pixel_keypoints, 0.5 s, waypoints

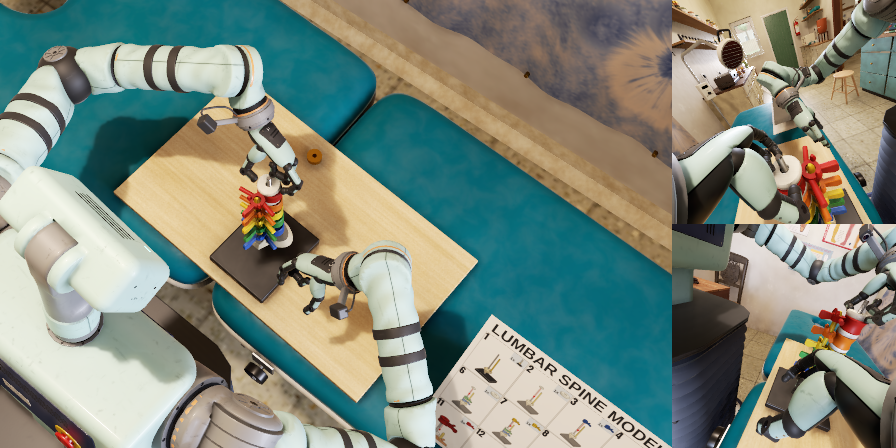R -67 114 1513, -39 62 69, -66 -70 26, 34, tips 12 7 104, 12 71 105, 5 36 62. L -108 -57 1484, -22 71 67, -91 -40 12, 25, tips 14 -13 91, 14 -65 91, 5 -36 58. Camera 2339, 4 -38 -92

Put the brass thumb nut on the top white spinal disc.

R486538500470623500446584500t500500500m500500500 L453336497424415498453433497t499503500i499496500m500500503
